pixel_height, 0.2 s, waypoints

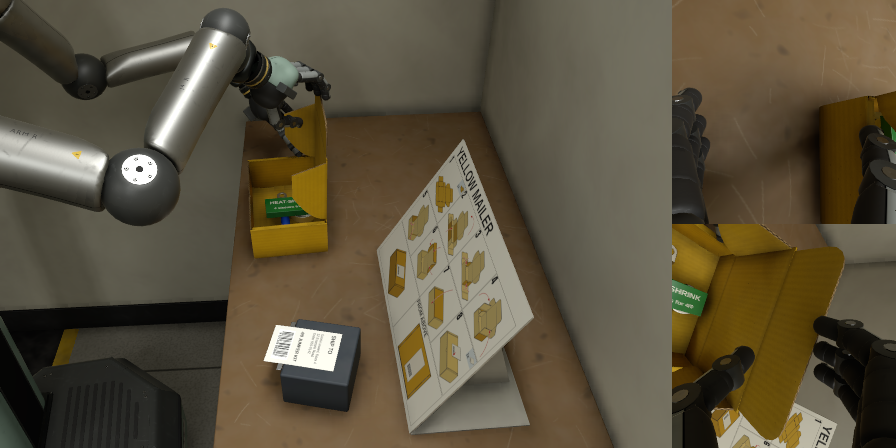R -69 656 1091, 49 72 48, 55 -69 48, 50, tips 0 -35 145, 23 33 147, 0 33 147, -23 33 147. L -109 877 1299, 58 79 -22, 6 -31 -95, 126, tips 0 76 145, 23 -74 147, 0 -74 147, -23 -74 147. Base. Camera 942, -1 66 75, 100 2 0

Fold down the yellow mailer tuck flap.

R324105281499502505501t500500500i500500500m500500500r500500500 L295146050507500503491t500478506i500501500m500500500r500500500 B500500500
